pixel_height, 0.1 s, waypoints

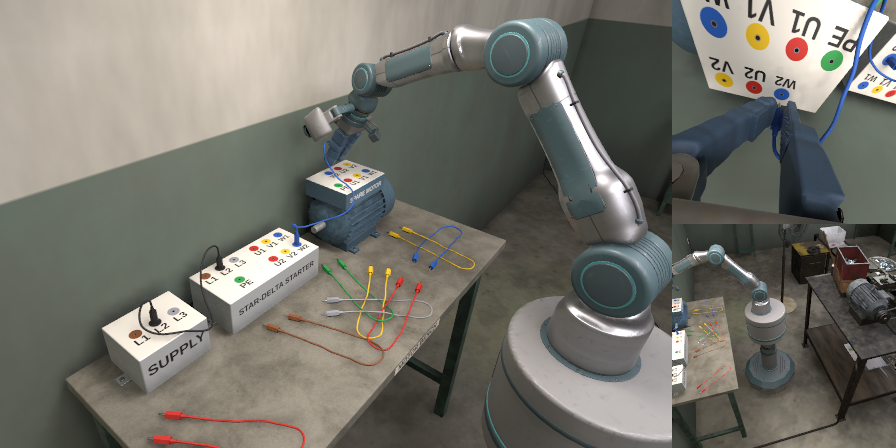R 7 483 1145, -36 91 22, -62 -5 -78, 11. Base. Camera 731, 2 52 86, 100 -4 0

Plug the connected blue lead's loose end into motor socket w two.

R331158246500500500496 B500500500
